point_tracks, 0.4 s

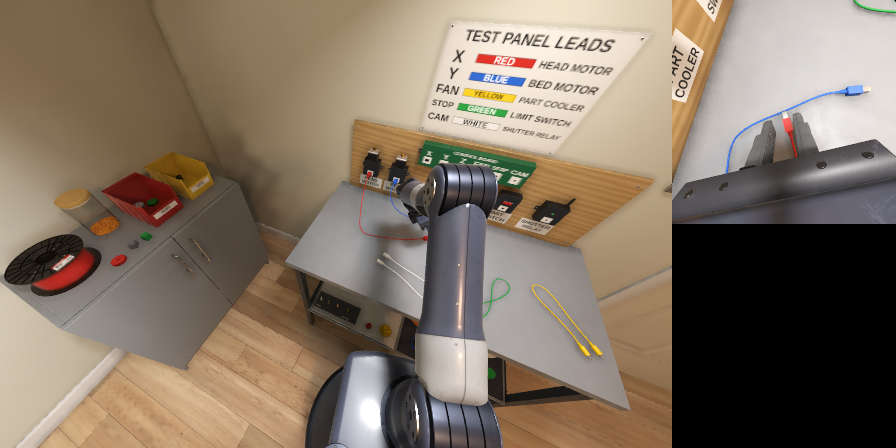R 362 13 862, 56 53 64, 5 75 -66, 26. Base. Camera 1537, 0 -66 -75
0: (419.0, 208.6, 0.786)
1: (427.1, 222.0, 0.878)
2: (431.0, 231.0, 0.847)
base: (0.000, 0.000, 0.000)

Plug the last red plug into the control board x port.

0: (417.9, 210.8, 0.795)
1: (426.6, 223.5, 0.886)
2: (430.3, 232.5, 0.855)
